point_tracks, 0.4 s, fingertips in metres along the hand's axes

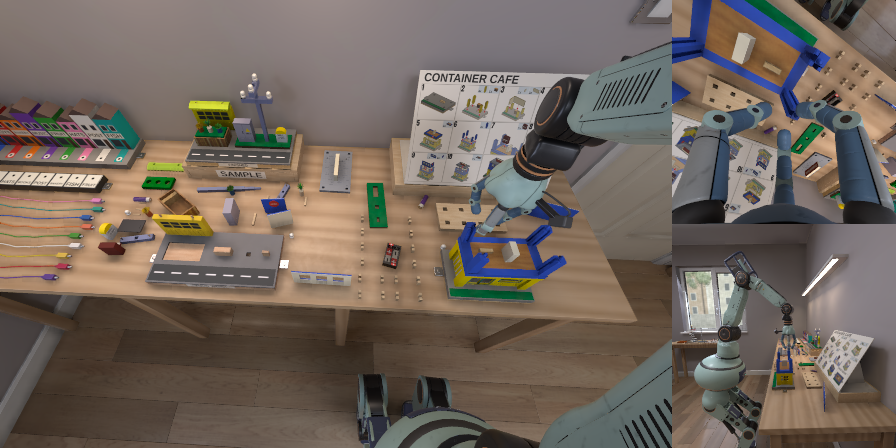R 305 -12 582, -3 52 85, -100 -7 1, 33, tips 0 -24 147, 21 12 146, -21 13 146. Base. Camera 1448, 0 -54 -84
0: (519.2, 178.6, 0.480)
1: (498.2, 218.2, 0.582)
2: (472.2, 216.5, 0.582)
3 thumb: (0.000, -0.024, 0.147)
4 index: (0.021, 0.012, 0.146)
5 middle: (-0.021, 0.013, 0.146)
base: (0.000, 0.000, 0.000)

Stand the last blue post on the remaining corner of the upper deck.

0: (497.1, 181.2, 0.476)
1: (490.6, 217.5, 0.575)
2: (462.9, 218.3, 0.583)
5 middle: (-0.022, 0.013, 0.147)
